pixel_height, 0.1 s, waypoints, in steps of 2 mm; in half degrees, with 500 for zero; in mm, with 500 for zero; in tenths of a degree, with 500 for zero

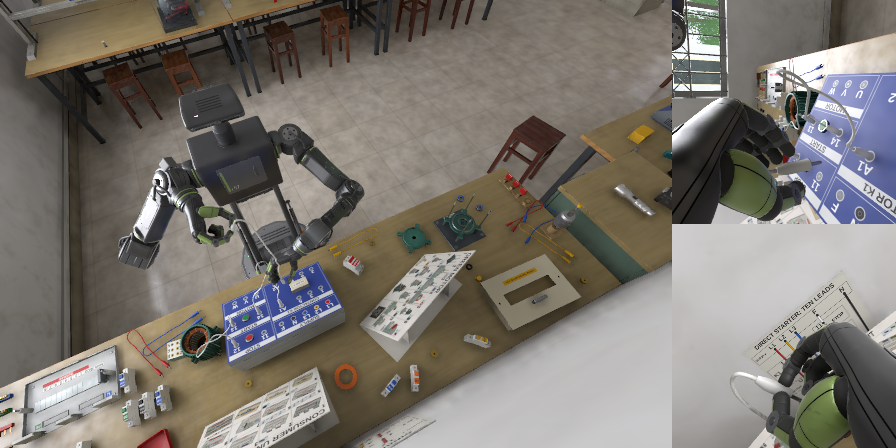R -261 614 348, 96 23 -15, -15 0 -99, 0, tips 18 35 106, 20 54 108, 6 45 63, -10 43 56, -22 42 51. L -219 968 364, -14 76 -63, 98 3 -18, 25, tips 15 -27 125, 21 -67 125, 4 -67 125, -12 -68 122, -28 -70 109. Base. Camera 2018, -4 86 51, 100 4 0

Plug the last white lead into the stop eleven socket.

R235232702500500500501t502512494i501490493m500500500r500500501l500500500 L282278525500500500489t500494500i500505500m500505500r500506500l500506500 B500499500
